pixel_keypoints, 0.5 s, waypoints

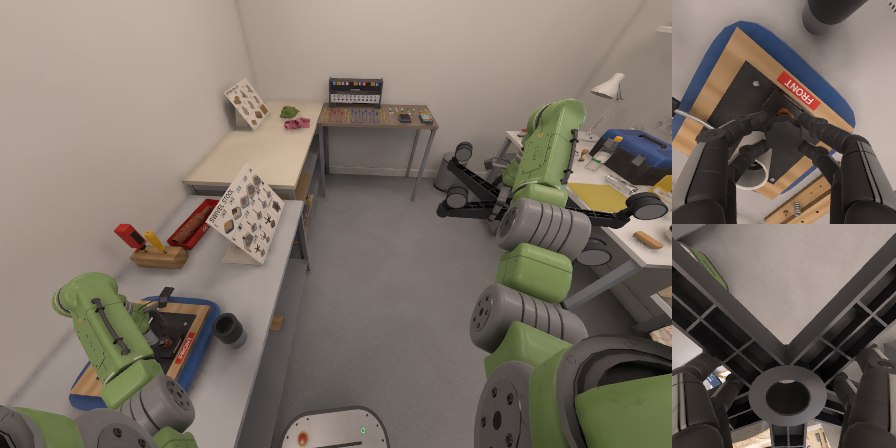R 492 -55 683, 0 70 72, 43 -65 63, 118, tips 17 -64 145, 18 70 144, -18 46 146, -18 -40 146. L -521 324 647, 0 70 71, 55 60 -59, 32, tips 18 23 147, 18 -25 146, -18 -25 147, -18 25 146. Base. Camera 1541, 0 -70 -71

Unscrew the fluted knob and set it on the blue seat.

R682419494661489501660453488t502555495i493428494m496425460r497569462 L293641499320672511319660488t500478493i500526491m500527490r500473490 B500500500
